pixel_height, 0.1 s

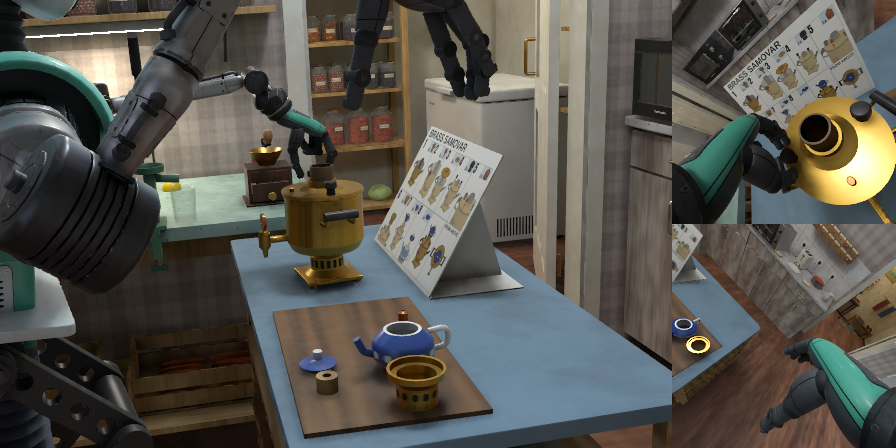R 65 79 752, 0 100 0, 91 -1 42, 96, tips 15 -12 123, 21 106 124, 4 106 125, -13 107 122, -28 104 102. L -67 327 1659, 0 100 1, -95 0 -30, 36, tips 16 -22 124, 23 -73 125, 6 -72 125, -10 -40 66, -21 -39 59. Base. Camera 546, -1 26 97, 100 5 0

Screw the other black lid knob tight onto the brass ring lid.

R410090467 L312170218500501500492t499495500i500504500m500505500r500500500l500500500 B500500500
